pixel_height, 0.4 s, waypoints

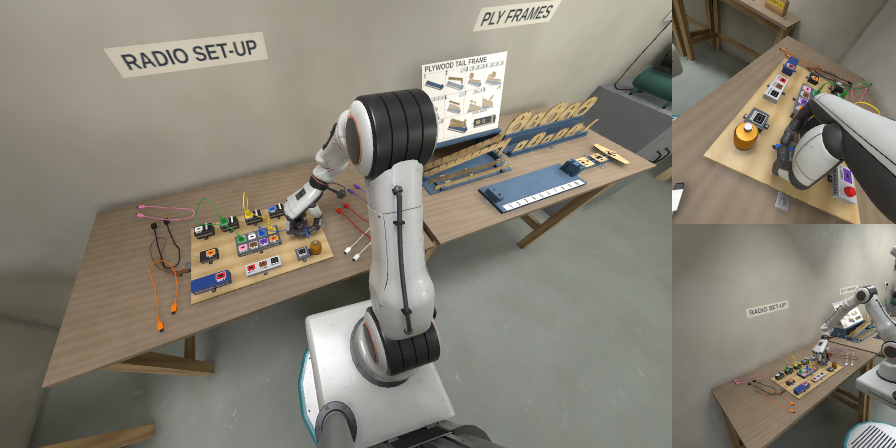R -110 695 456, 8 98 -18, -94 1 -35, 0, tips 26 53 154, 27 77 156, 9 64 88, -15 61 79, -31 60 72. Base. Camera 715, 0 81 59, 100 0 0

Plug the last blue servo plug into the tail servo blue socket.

R305233012500500500500t498500501i499503500m499500514r500497509l501497508
